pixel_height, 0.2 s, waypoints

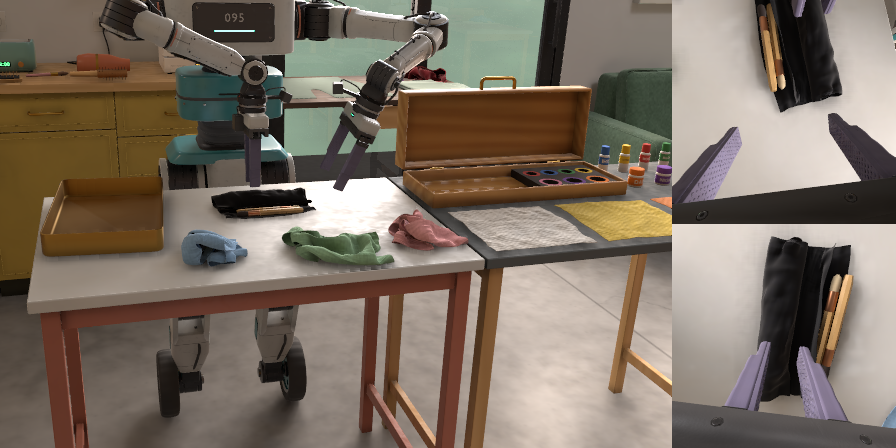R -183 548 1777, 0 100 0, 32 0 -95, 34. L 9 527 1763, -41 91 1, -28 -14 95, 106. Base. Camera 618, 1 35 94, 100 -3 0

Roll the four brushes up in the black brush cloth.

R233183070500497500494 L319180071501503474431 B500500500
